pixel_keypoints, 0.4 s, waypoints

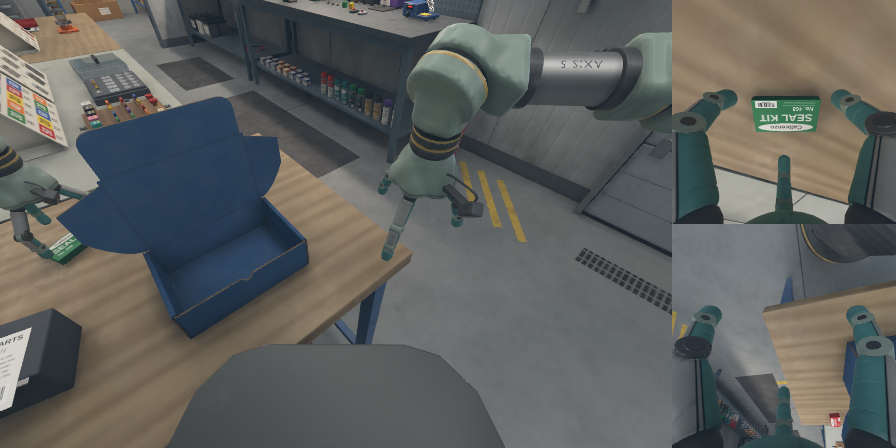R 126 -9 481, 1 61 79, -100 -4 4, 142, tips 0 -82 147, 71 41 147, -71 41 147. L -574 8 586, 0 69 72, 13 72 -69, 115, tips 0 66 147, 57 -33 147, -56 -32 146. Base. Head 0 46. Camera 489, 0 -69 -72

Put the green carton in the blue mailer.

R589410501t500501500i500500500m500500500 L196459545226549560250495519t500487500i485509500m517509500 B500500499
